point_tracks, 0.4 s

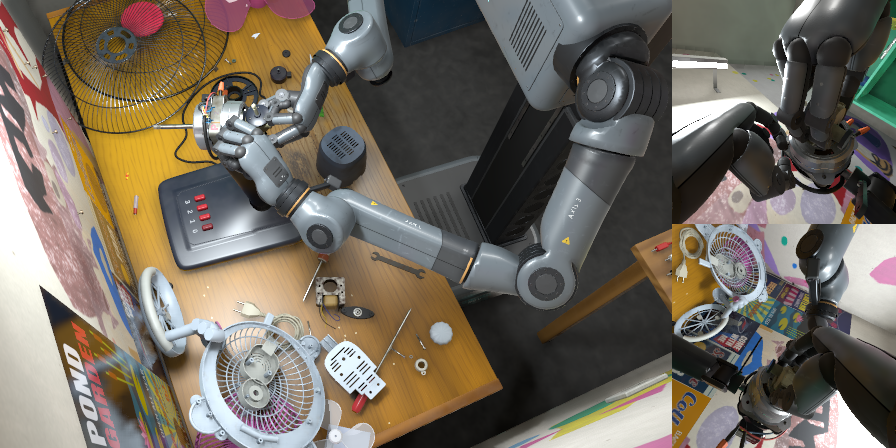R -131 -169 1119, -96 19 18, 12 93 -36, 29, tips 16 24 123, 26 70 125, 6 70 126, -14 43 57. L -187 -130 1081, -85 -25 47, 18 71 69, 2, tips 17 -32 108, 25 -57 106, 6 -44 75, -13 -41 66. Base. Camera 1384, 4 -38 -93
0: (325.5, 106.3, 1.097)
1: (255.9, 109.8, 1.128)
2: (258.1, 135.3, 1.110)
3: (0.016, 0.024, 0.123)
4: (0.026, 0.070, 0.125)
5: (0.006, 0.070, 0.126)
6: (-0.014, 0.043, 0.057)
10: (279.6, 158.1, 1.024)
11: (222.0, 148.3, 1.088)
12: (218.1, 137.9, 1.073)
13: (0.017, -0.032, 0.108)
14: (0.025, -0.057, 0.106)
15: (0.006, -0.044, 0.075)
16: (-0.013, -0.041, 0.066)
base: (0.000, 0.000, 0.000)

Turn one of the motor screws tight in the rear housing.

0: (326.9, 105.4, 1.097)
1: (257.5, 112.8, 1.125)
2: (259.1, 130.6, 1.113)
3: (0.026, 0.080, 0.089)
4: (0.023, 0.037, 0.112)
5: (0.006, 0.037, 0.109)
6: (-0.013, 0.043, 0.057)
10: (281.1, 154.2, 1.018)
11: (223.6, 146.0, 1.084)
12: (218.8, 133.2, 1.066)
14: (0.026, -0.065, 0.112)
base: (0.000, 0.000, -0.001)
